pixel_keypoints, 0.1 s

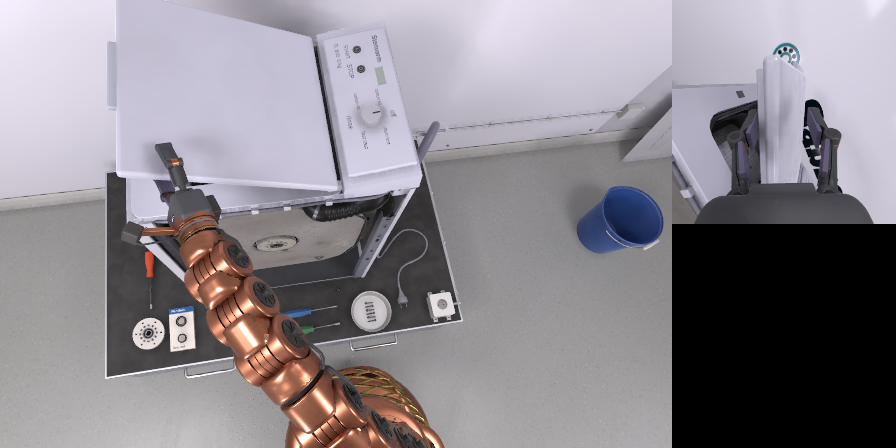R -291 -100 770, -51 -78 36, 36 -58 -73, 60. Camera 2045, 8 -34 -94

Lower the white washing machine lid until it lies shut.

R350492512326447530323393529
